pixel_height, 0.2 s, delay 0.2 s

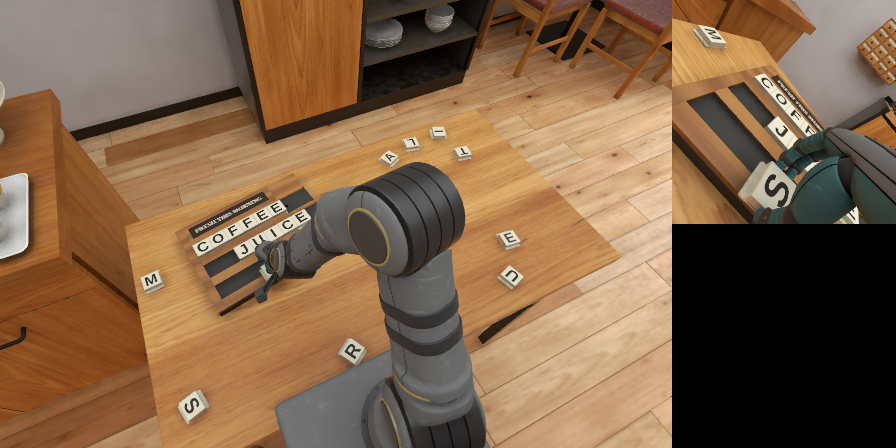R -139 738 363, 0 100 0, -61 0 80, 35, tips 13 15 104, 20 63 106, 6 63 105. Base. Camera 794, 0 84 55, 100 0 0

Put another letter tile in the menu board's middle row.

R283251056500542500485t501515497i499492499m500492498 B500500500
